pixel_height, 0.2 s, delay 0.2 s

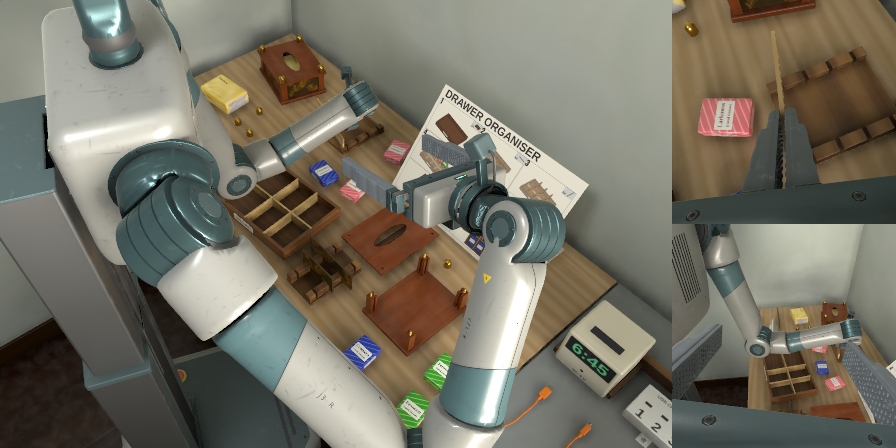R 81 624 630, -51 34 79, 86 14 49, 128. L -4 1120 1254, -24 79 57, 92 -1 40, 4. Base. Camera 1205, 0 78 63, 100 0 0

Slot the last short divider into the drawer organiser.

R390155580500500500500 L307133097502540501496 B500500500
